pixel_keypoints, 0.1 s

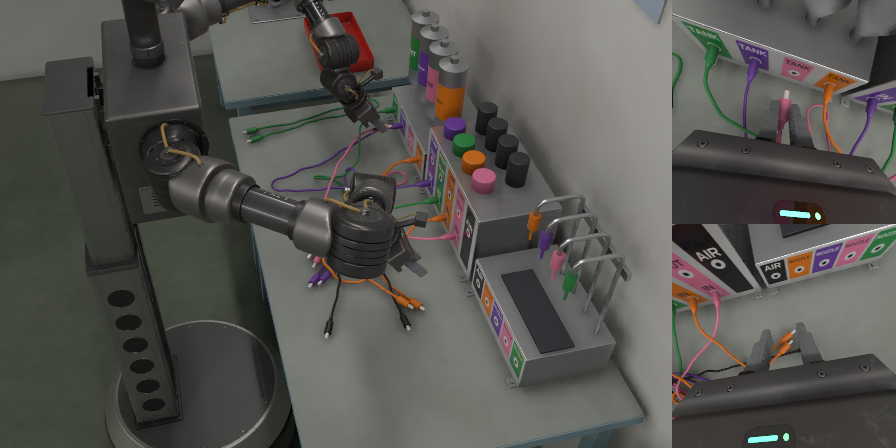R 177 86 1703, 57 49 66, 22 68 -69, 34. L 120 -264 2116, 55 45 71, 31 67 -67, 15. Base. Camera 1420, -1 -71 -70

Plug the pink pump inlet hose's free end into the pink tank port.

R551518500 L529329516554370515552363510 B500500500
